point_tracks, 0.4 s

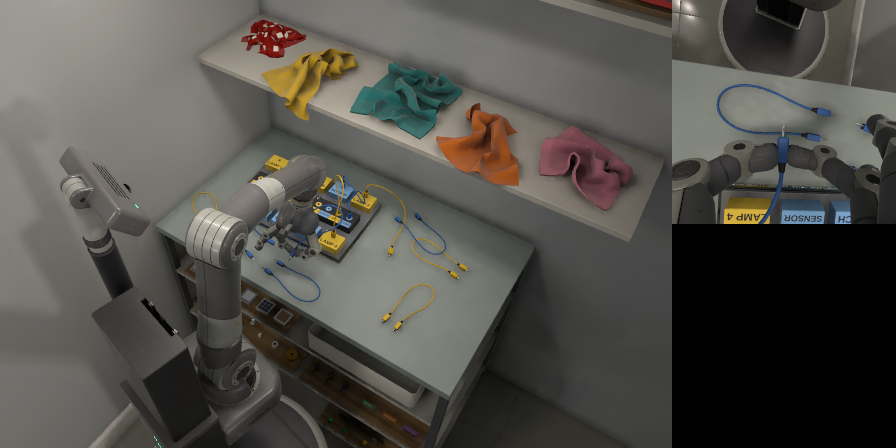R -121 83 1653, -16 77 62, -87 -40 27, 4, tips 0 -16 156, 30 95 176, 0 11 159, -30 99 175. Base. Camera 1381, 0 -67 -74
0: (297.5, 219.4, 1.578)
1: (296.1, 253.9, 1.649)
2: (288.7, 250.3, 1.656)
3: (0.000, -0.016, 0.156)
4: (0.030, 0.095, 0.176)
5: (0.000, 0.011, 0.159)
6: (-0.030, 0.099, 0.175)
base: (0.000, 0.000, 0.000)

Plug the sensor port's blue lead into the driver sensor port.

0: (282.5, 188.9, 1.602)
1: (285.3, 218.8, 1.691)
2: (280.9, 214.8, 1.699)
3: (0.000, -0.004, 0.150)
5: (0.000, -0.010, 0.146)
